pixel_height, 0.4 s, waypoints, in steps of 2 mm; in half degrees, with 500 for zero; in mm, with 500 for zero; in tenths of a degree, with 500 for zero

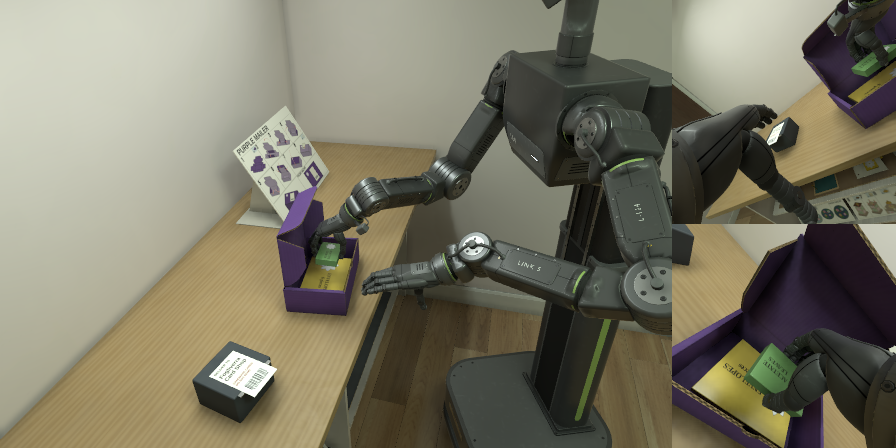R -69 722 1022, -9 100 2, -98 -10 17, 50, tips 13 7 104, 17 70 105, 4 70 105, -10 70 102, -23 67 91. L 73 667 771, -42 91 3, 90 42 -8, 81, tips 12 26 94, 17 -104 95, 3 -105 96, -10 -105 93, -25 -101 75. Base. Camera 1629, -4 53 85, 100 7 0

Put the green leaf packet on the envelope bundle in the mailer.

R323269426499501491485t500510499i500494500m500497500r500498500l500501500 L392298481500500500500t500499501i500501500m500500500r500501500l500500500
